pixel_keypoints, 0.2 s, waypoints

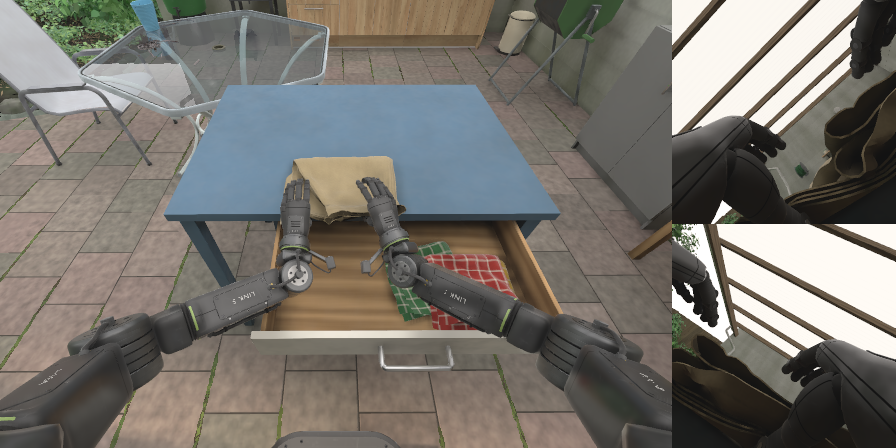R 65 -58 704, -34 -42 84, -14 -86 -49, 76, tips 13 -5 104, 18 83 106, 3 83 105, -10 84 103, -23 84 88. L -73 -56 706, 1 -47 88, -1 88 47, 76, tips 13 5 104, 18 -84 106, 3 -84 105, -11 -84 102, -23 -81 89. Base. Head 0 50. Camera 1339, 0 -64 -77

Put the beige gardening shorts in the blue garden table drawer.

R550491497528489500524431495t499500500i500500500m500500500r500500500 L463497497470487495468436500t500500501i500500500m500500500r500500500l499497499 B500500500 E499500
